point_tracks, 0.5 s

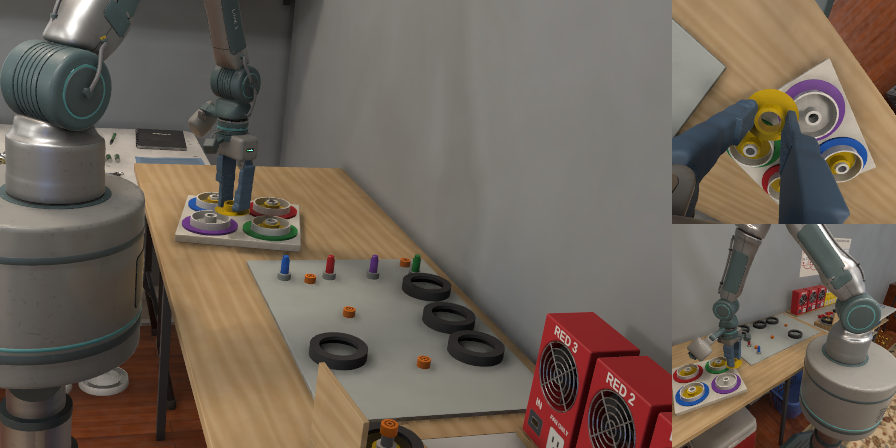R -224 -47 1804, -11 94 33, -70 -31 64, 34. Base. Camera 676, 11 -94 -33
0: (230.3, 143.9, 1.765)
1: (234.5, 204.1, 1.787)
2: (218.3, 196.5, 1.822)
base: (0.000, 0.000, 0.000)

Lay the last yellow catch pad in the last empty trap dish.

0: (210.5, 147.0, 1.815)
1: (212.4, 204.9, 1.840)
2: (201.3, 198.3, 1.871)
